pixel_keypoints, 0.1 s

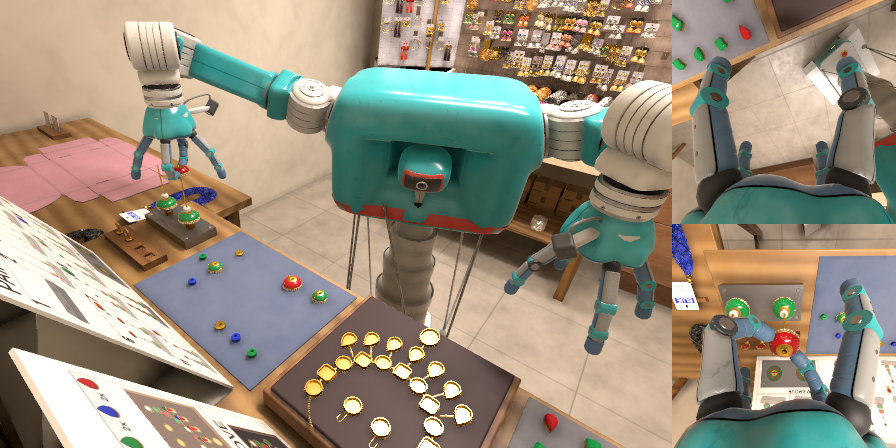R -287 -91 693, -3 85 52, 9 52 -85, 27, tips 0 -22 110, 75 0 122, 0 18 111, -76 0 121. L 292 90 460, -3 85 53, -97 -16 20, 126, tips 0 73 123, 73 0 123, 0 -73 123, -73 0 123. Base. Camera 431, 3 -85 -53

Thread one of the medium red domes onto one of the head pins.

R330330502346423492341434511t500503499i500500500m500493497r500500500 L779482500 B500500500
